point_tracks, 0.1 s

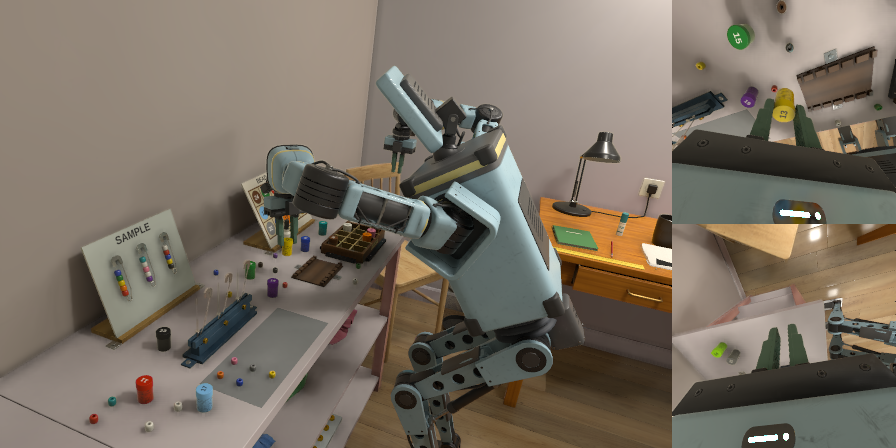R 230 -207 1862, -9 92 39, 92 22 -33, 13. L -132 43 1329, 0 97 23, 84 -13 52, 28. Base. Camera 677, 8 -92 -38
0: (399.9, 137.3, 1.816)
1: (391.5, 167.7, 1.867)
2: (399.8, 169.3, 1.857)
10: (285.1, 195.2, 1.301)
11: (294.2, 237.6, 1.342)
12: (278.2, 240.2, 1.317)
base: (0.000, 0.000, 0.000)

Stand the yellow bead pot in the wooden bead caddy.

0: (400.0, 137.2, 1.816)
1: (391.5, 167.6, 1.868)
2: (399.8, 169.3, 1.857)
10: (301.6, 189.6, 1.346)
11: (308.4, 231.7, 1.379)
12: (293.7, 232.5, 1.365)
